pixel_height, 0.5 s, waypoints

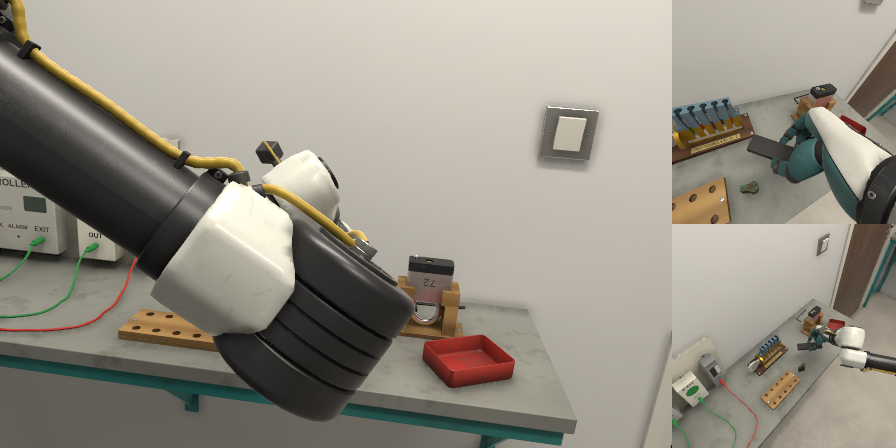R -13 320 774, -30 88 36, 78 1 63, 15, tips 15 25 124, 15 65 126, 6 44 66, -10 42 59, -21 41 54. Base. Camera 441, 2 29 96, 100 -7 0

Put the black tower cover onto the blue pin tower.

R290248139500457500485t500504499i500495499m500500501r500500501l501500500 B500500500
